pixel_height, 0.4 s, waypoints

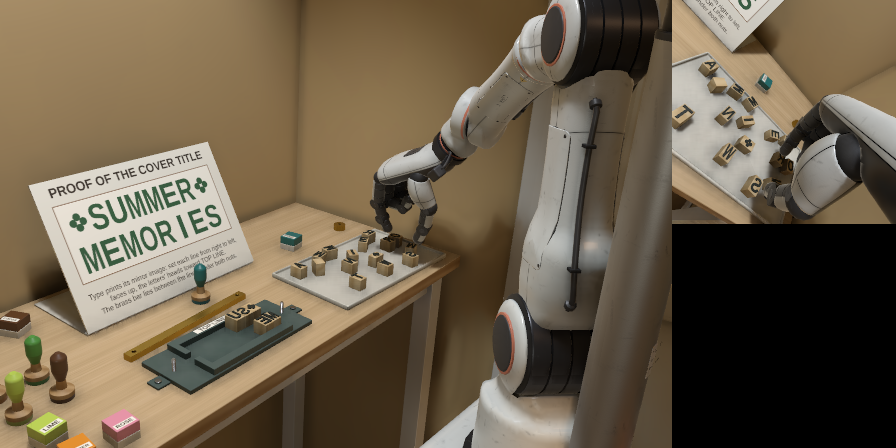R 151 500 1238, 9 97 21, -80 -5 59, 28, tips 21 32 176, 22 101 178, 9 62 106, -14 57 94, -30 56 84. Base. Camera 571, 2 37 93, 100 -5 0

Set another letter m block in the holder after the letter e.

R412230058502471499499t500500500i499499500m500500500r500500499l500500500 B500500500
